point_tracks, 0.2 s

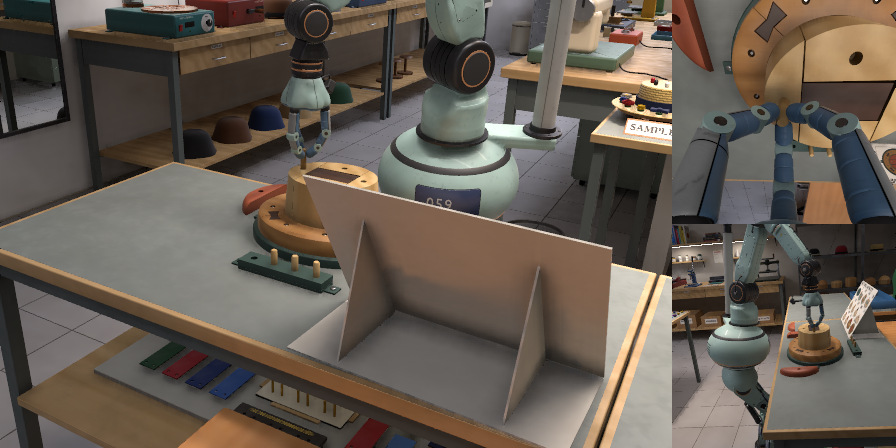R -64 -147 1407, -5 92 39, 49 36 -79, 8, tips 0 -13 146, 10 5 146, -10 5 147. Base. Camera 591, 2 -92 -39
0: (305.0, 89.9, 1.360)
1: (299.8, 147.5, 1.418)
2: (306.1, 151.3, 1.396)
3: (0.000, -0.013, 0.146)
4: (0.010, 0.005, 0.146)
5: (-0.010, 0.005, 0.147)
base: (0.000, 0.000, 0.000)

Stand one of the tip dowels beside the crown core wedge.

0: (305.0, 91.4, 1.362)
1: (300.6, 149.4, 1.416)
2: (305.2, 152.2, 1.401)
3: (0.000, -0.007, 0.143)
4: (0.005, 0.001, 0.143)
5: (-0.002, 0.001, 0.143)
